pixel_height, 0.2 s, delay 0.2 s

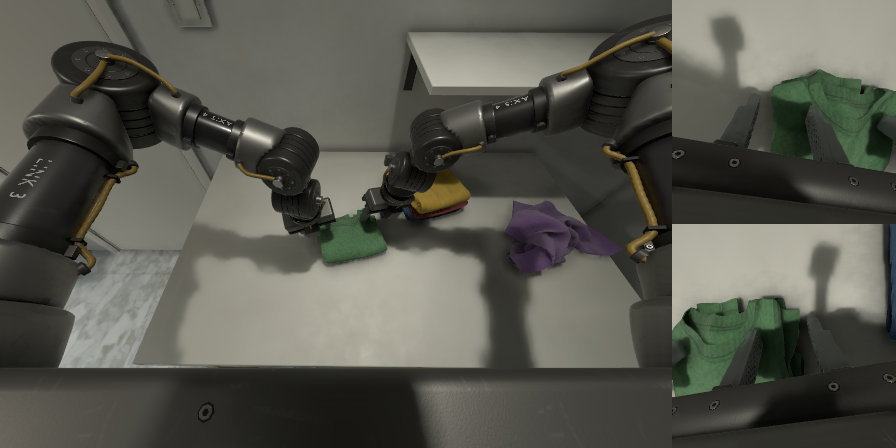R 104 528 407, -22 95 22, 94 14 32, 49. L -52 526 362, 9 95 31, 96 -17 22, 50. Base. Head 0 54. Camera 573, 0 81 58, 100 0 0

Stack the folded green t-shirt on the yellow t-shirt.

R370220022500500500500 L318232022499500500500 E500500
